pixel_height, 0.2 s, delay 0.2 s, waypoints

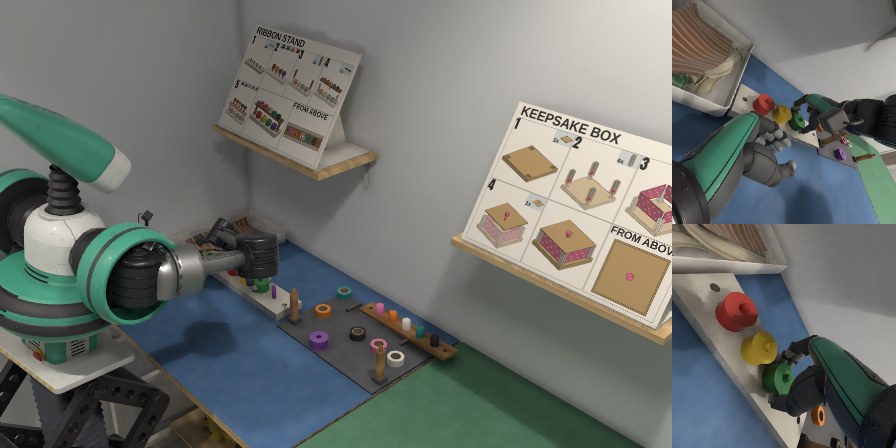R -200 1118 1748, 26 95 -17, 52 1 85, 43, tips 16 16 124, 24 74 126, 6 74 126, -10 43 56, -22 41 51. L -364 1075 1731, 71 24 -66, -61 -26 -75, 22, tips 15 -28 124, 21 -66 126, 4 -66 125, -13 -66 122, -27 -68 109. Base. Camera 1165, 0 47 88, 100 -1 0

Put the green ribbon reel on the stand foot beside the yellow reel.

R260281045500500500508t500495500i500507500m500507500r501499501l501499501 L199271089500500500501i500500499m500499500l500500500 B500500500
